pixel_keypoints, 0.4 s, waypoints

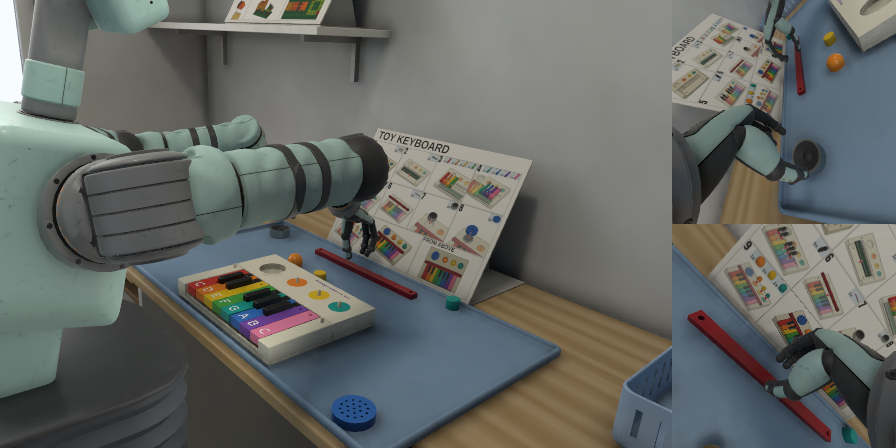R 44 58 1177, -5 95 32, 76 -17 63, 29, tips 13 19 104, 18 60 105, 4 60 105. L -133 -28 1359, -4 95 32, -94 -15 32, 36, tips 12 -6 104, 13 -72 105, 5 -36 62. Base. Camera 474, 4 -95 -32

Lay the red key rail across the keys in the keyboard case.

R522478509509564507528556510t500500500i500500500m500500500 L445408500433479501456484499t500500500i500500500m500499499 B500500500
